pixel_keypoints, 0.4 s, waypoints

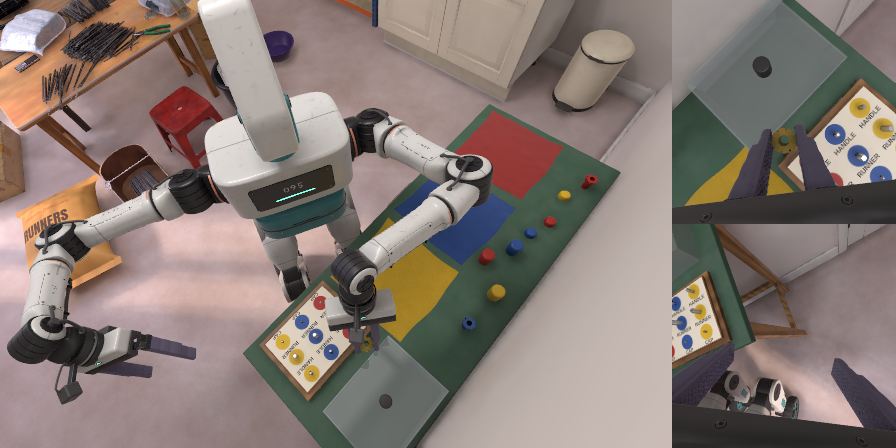R -380 313 775, 48 46 75, -86 42 30, 128. L 67 266 757, 14 72 68, -99 17 3, 29. Base. Camera 1702, -10 -45 -89

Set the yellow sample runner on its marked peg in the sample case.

R281691500356690500310719500 L448647519451690517470688516 B500500500
